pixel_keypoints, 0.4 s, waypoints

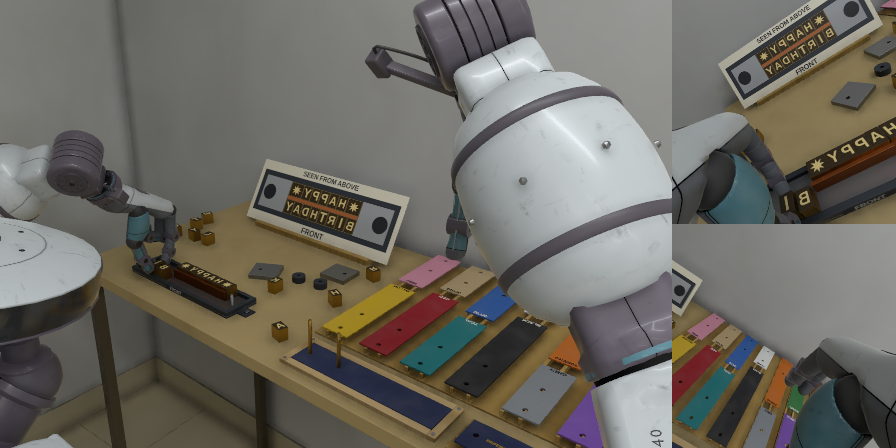R 173 1 725, -1 92 38, 64 -29 71, 119, tips 21 -14 152, 30 130 154, 6 130 155. L -340 68 1214, 1 91 41, -55 35 -76, 8, tips 22 -38 153, 24 -77 154, 9 -56 79. Base. Camera 562, 1 -92 -38

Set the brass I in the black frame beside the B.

R662344500 L316469492319560495328553490t502490498i501510497m500499499 B500500500
